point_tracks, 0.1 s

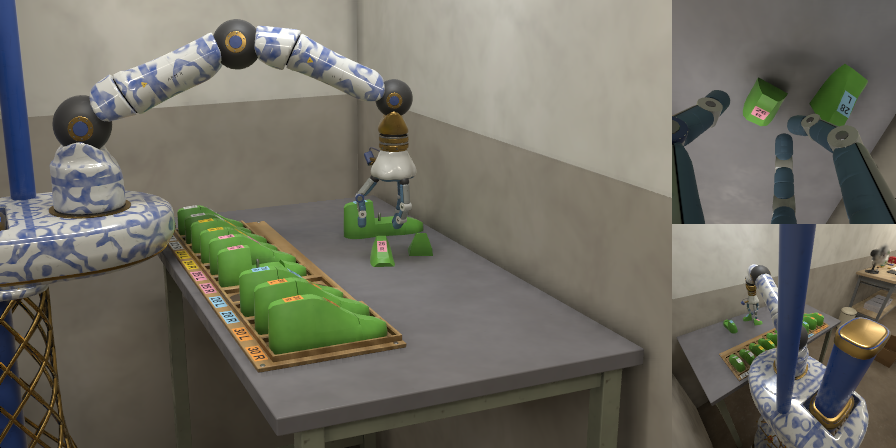R 118 -7 1940, 1 96 27, 100 -2 1, 43, tips 0 -63 147, 11 6 147, -11 6 147. Base. Camera 1456, -2 -96 -27
0: (392.7, 162.1, 1.908)
1: (377.1, 219.6, 1.940)
2: (407.7, 219.1, 1.941)
3: (0.000, -0.063, 0.147)
4: (0.011, 0.006, 0.147)
5: (-0.011, 0.006, 0.147)
base: (0.000, 0.000, 0.000)

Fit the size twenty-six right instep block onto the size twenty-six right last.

0: (393.0, 170.2, 1.910)
1: (377.9, 227.6, 1.943)
2: (408.4, 226.9, 1.944)
3: (0.000, -0.064, 0.147)
4: (0.010, 0.006, 0.147)
